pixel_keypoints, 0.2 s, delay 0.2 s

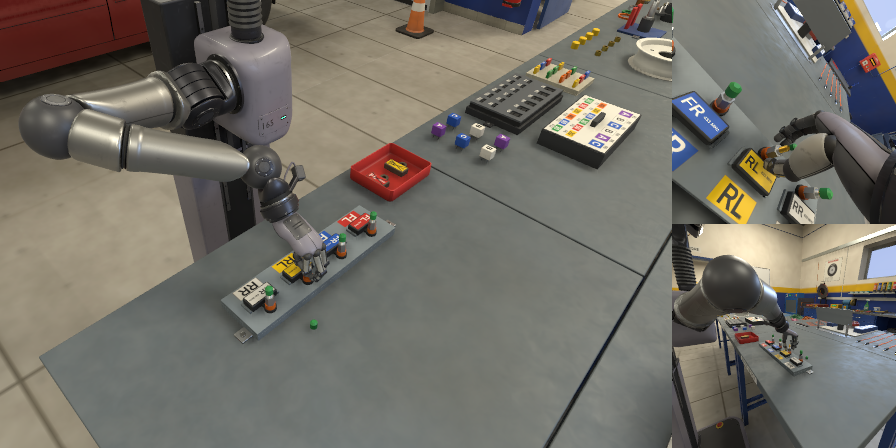R -50 78 829, -4 73 68, 74 48 -48, 24, tips 13 21 105, 19 58 106, 5 58 106, -8 34 55. Base. Camera 1524, 4 -74 -68

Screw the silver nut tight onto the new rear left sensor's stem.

R471489501464555498479571503t500505500i500495500m500495500r500500500 B500500500
